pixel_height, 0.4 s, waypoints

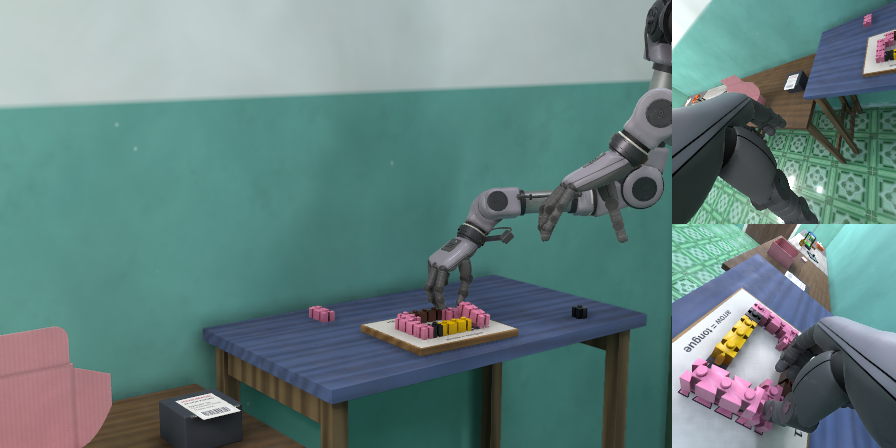R 241 550 2124, -4 100 -1, -86 -4 -51, 35, tips 16 21 124, 23 71 126, 5 71 125, -11 40 66, -27 37 59. L 394 301 1588, -2 100 -2, 97 1 -24, 96, tips 15 12 123, 26 -105 124, 5 -106 125, -16 -106 122, -40 -102 103. Base. Camera 611, 0 18 98, 100 1 0

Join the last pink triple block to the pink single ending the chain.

R450296071499500501499t498500500i500500500m500501499r500500500l500500500 L583232310 B500500500
